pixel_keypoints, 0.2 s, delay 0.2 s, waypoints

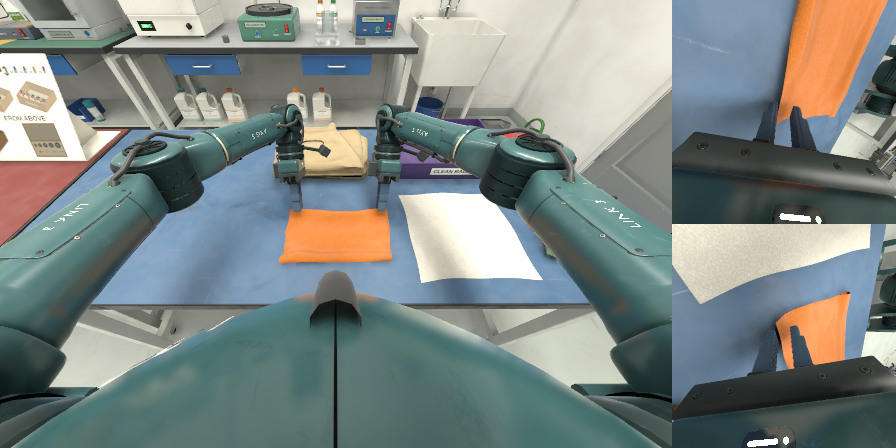R 120 -51 601, -5 92 38, 0 38 -93, 19. L -102 -50 600, 7 93 37, 0 37 -93, 19. Base. Head 0 52. Camera 467, 0 -62 -78

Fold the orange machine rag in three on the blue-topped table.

R550398489542462506545471509 L455400490460471510462463507 B500500500 E499500
